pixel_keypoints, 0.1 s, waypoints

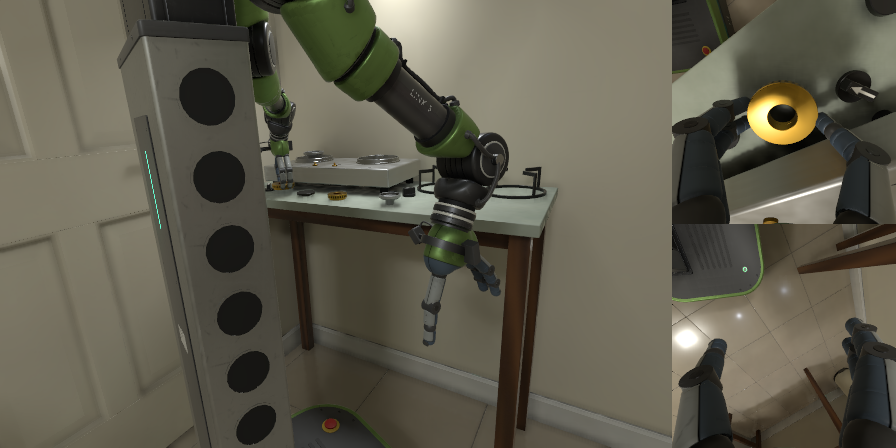R 197 135 590, 27 88 40, 79 -43 44, 126, tips 0 -75 146, 12 74 147, -12 74 147. L -176 -139 1238, 6 96 28, -36 -24 90, 68, tips 0 42 145, 12 -43 147, -12 -43 147. Base. Camera 1056, -6 -96 -28

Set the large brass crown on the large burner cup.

R613528500592664500651590500i500500500m500500500 L444334493446389489450391499t500482497i500516498m500515498 B500500500
